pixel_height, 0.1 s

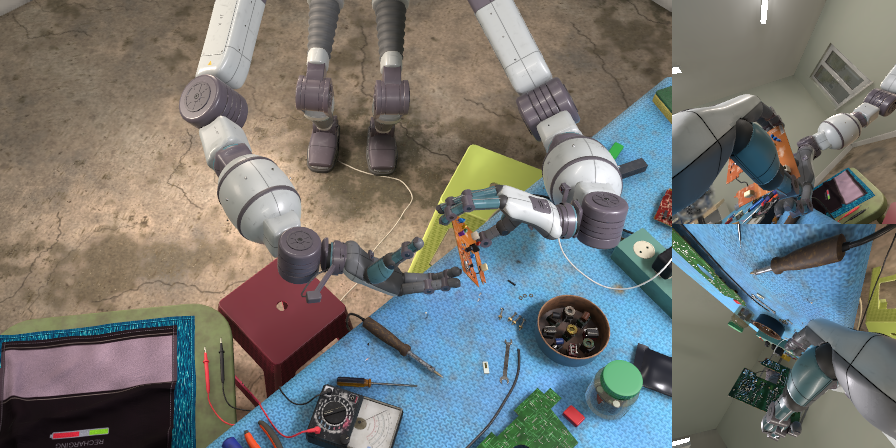R 182 1245 766, 83 -55 -4, 55 84 -1, 119, tips 22 -14 152, 30 130 153, 5 130 155. L 236 1219 826, -84 54 -11, 54 84 -2, 99, tips 21 0 154, 30 -121 155, 6 -117 155. Camera 1397, 0 83 56, 100 0 0

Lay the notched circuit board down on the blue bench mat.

R433262152t500500500i500500500m500500500 L461227178500500500485t502468500i499524502m500508500
